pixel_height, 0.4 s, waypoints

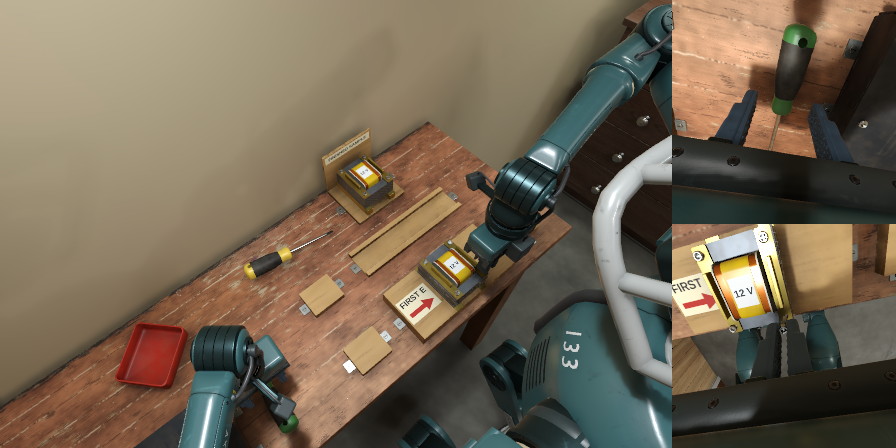R 202 679 346, -3 100 -2, 79 4 61, 8. L -184 728 157, 2 100 0, -79 1 -61, 54. Base. Camera 787, -8 84 54, 100 9 0

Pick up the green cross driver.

R487263108500500500492 B500500500
